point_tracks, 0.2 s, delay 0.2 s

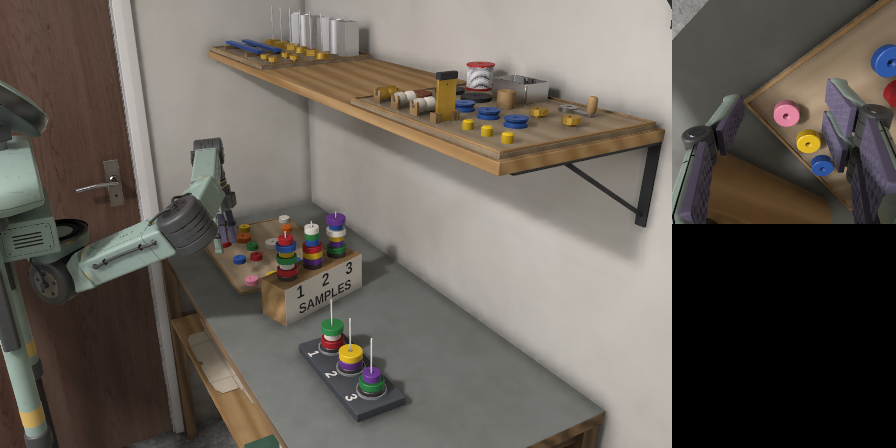R -297 47 1669, 8 93 37, 18 -38 91, 61. Base. Camera 822, -2 -92 -39
0: (215.9, 198.2, 1.625)
1: (217.5, 247.1, 1.632)
2: (228.0, 234.8, 1.706)
base: (0.000, 0.000, 0.000)

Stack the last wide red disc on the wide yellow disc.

0: (213.8, 192.6, 1.745)
1: (217.3, 238.1, 1.753)
2: (225.6, 226.4, 1.827)
